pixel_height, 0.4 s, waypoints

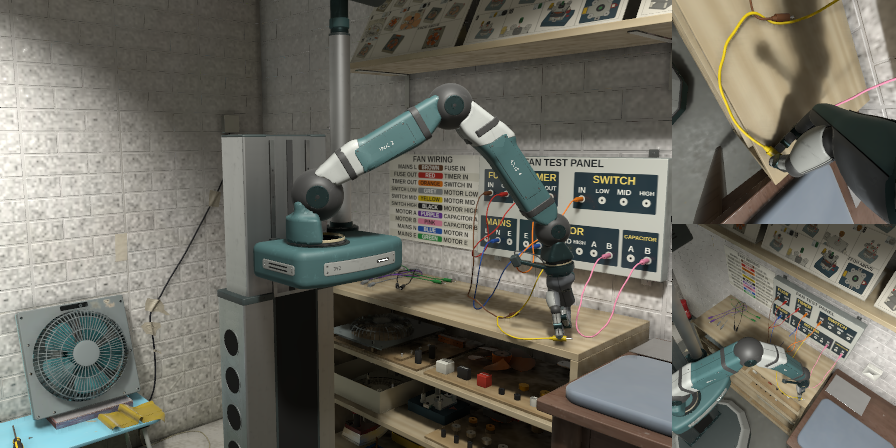R 497 433 1304, -12 84 -52, 51 50 70, 0, tips 15 35 125, 17 55 125, 6 45 63. Base. Camera 457, 0 14 99, 100 1 0

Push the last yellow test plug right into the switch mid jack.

R562334018499492495499t504516495i502484493m500500500 B500500500
